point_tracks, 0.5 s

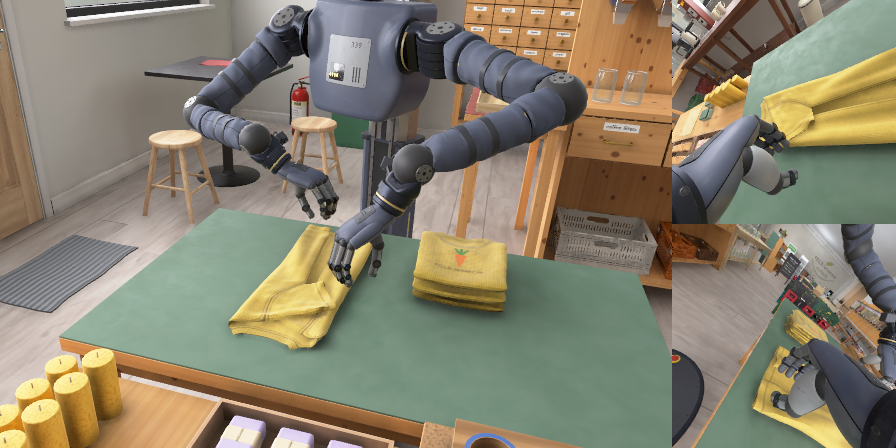R -38 -28 1290, 22 91 35, 93 -9 -35, 29, tips 15 25 124, 21 69 125, 4 69 125, -13 70 122, -28 71 109. L 42 88 1010, 8 91 41, 98 -15 14, 34, tips 15 -23 124, 21 -71 125, 4 -71 125, -13 -72 122, -28 -73 110. Base. Camera 583, 3 -90 -43
0: (306.5, 162.1, 1.248)
1: (309.1, 212.0, 1.298)
2: (328.5, 209.9, 1.281)
3: (0.015, 0.025, 0.124)
4: (0.021, 0.069, 0.125)
5: (0.004, 0.069, 0.125)
6: (-0.013, 0.070, 0.122)
7: (-0.028, 0.071, 0.109)
10: (353.9, 210.9, 0.961)
11: (372.3, 268.9, 1.014)
12: (343.7, 273.5, 1.006)
13: (0.015, -0.023, 0.124)
14: (0.021, -0.071, 0.125)
15: (0.004, -0.071, 0.125)
16: (-0.013, -0.072, 0.122)
17: (-0.028, -0.073, 0.110)
base: (0.000, 0.000, 0.000)

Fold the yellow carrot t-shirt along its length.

0: (306.5, 162.0, 1.248)
1: (309.1, 211.9, 1.299)
2: (328.5, 209.8, 1.281)
10: (358.8, 199.0, 0.964)
11: (375.5, 257.4, 1.018)
12: (347.2, 262.0, 1.009)
14: (0.021, -0.072, 0.125)
